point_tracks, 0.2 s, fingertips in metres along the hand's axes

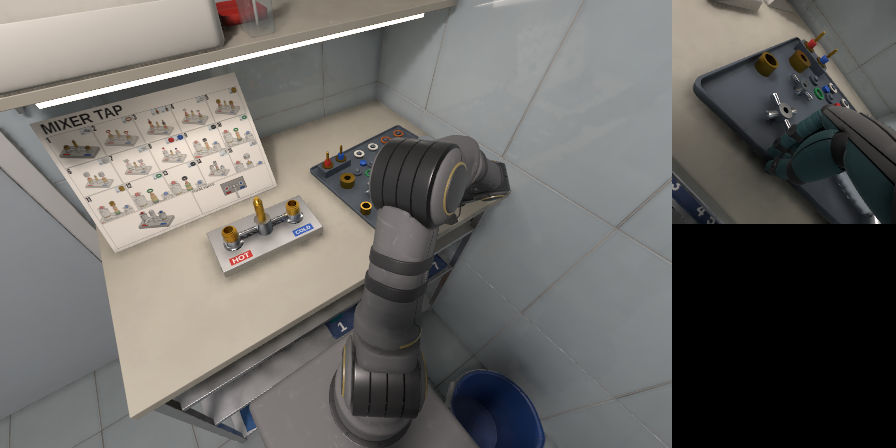R 215 -17 766, 0 64 77, -63 -59 50, 0, tips 13 32 105, 20 45 106, 6 45 105. Base. Head -34 50. Camera 591, 0 -64 -76
0: (431.1, 180.6, 0.674)
1: (422.9, 218.6, 0.761)
2: (416.7, 213.9, 0.771)
3 thumb: (0.013, 0.032, 0.105)
4 index: (0.020, 0.045, 0.106)
5 middle: (0.006, 0.045, 0.105)
base: (0.000, 0.000, 0.000)
head: (-0.600, 0.871)

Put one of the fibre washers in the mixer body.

0: (431.2, 181.0, 0.674)
1: (423.0, 218.9, 0.761)
2: (416.8, 214.2, 0.771)
3 thumb: (0.015, 0.053, 0.096)
4 index: (0.017, 0.035, 0.101)
5 middle: (0.005, 0.037, 0.100)
head: (-0.602, 0.872)
